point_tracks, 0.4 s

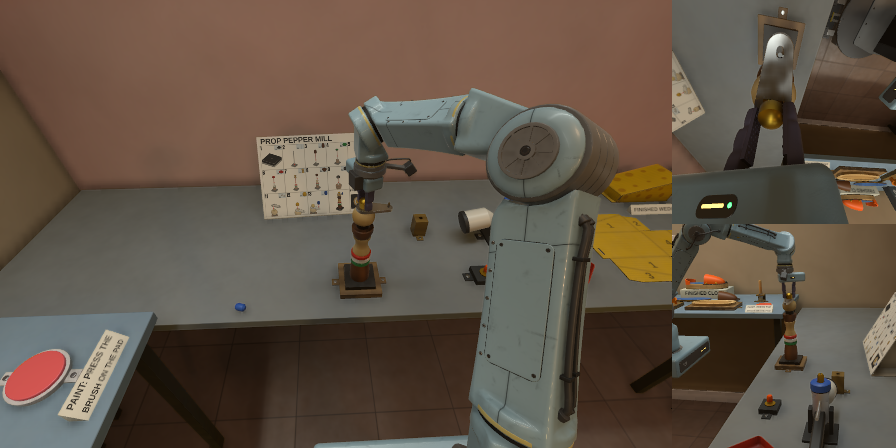R 73 -46 717, 1 76 66, 40 60 -69, 26. Camera 739, 0 -75 -66
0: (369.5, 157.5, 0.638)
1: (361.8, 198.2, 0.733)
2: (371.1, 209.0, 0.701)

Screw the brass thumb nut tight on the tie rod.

0: (364.7, 156.4, 0.636)
1: (363.4, 200.1, 0.722)
2: (360.4, 204.9, 0.708)
